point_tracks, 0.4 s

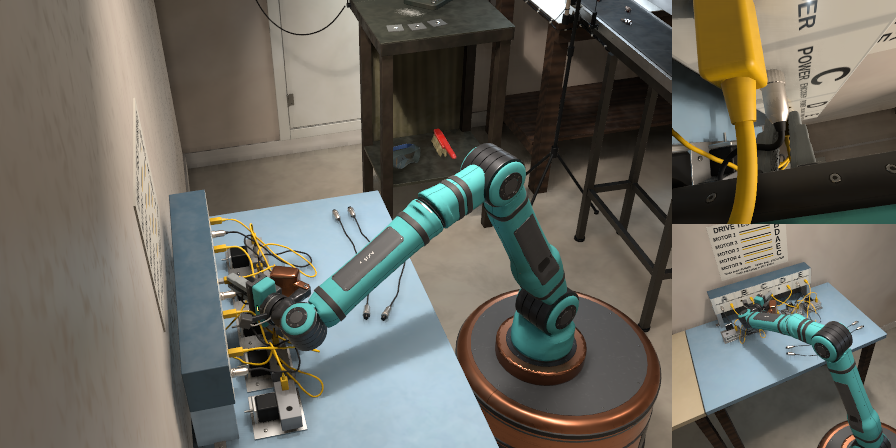R -233 132 1756, -74 -38 56, -4 -80 -60, 12. Base. Camera 1283, -4 -81 -59
0: (269.1, 304.1, 1.689)
1: (233.6, 286.1, 1.766)
2: (231.9, 275.6, 1.746)
base: (0.000, 0.000, 0.000)

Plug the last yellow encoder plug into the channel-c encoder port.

0: (269.5, 303.4, 1.690)
1: (233.9, 283.1, 1.763)
2: (233.0, 276.4, 1.751)
